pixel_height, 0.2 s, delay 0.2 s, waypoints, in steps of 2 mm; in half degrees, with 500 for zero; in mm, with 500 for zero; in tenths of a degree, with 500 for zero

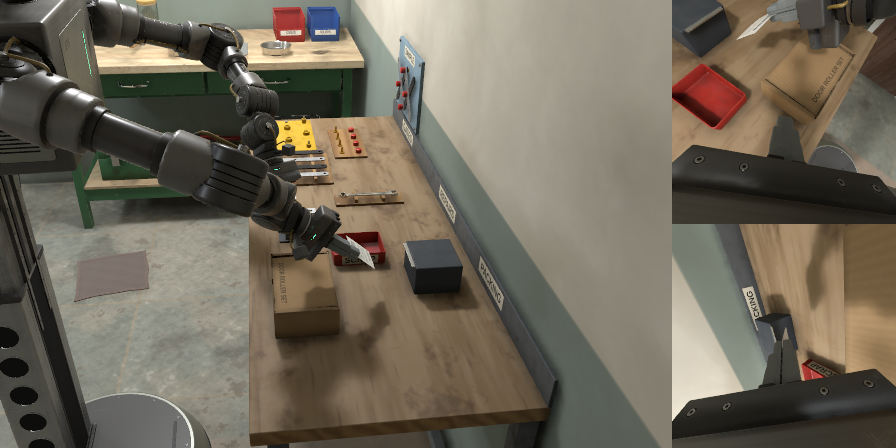R 45 761 1140, 81 58 10, -57 82 -7, 0. L -106 752 1288, 34 77 -55, -85 0 -53, 0. Base. Camera 1742, 1 52 86, 100 -1 0

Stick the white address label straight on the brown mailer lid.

R310265488498500514500 L287213495500500500501 B499500500
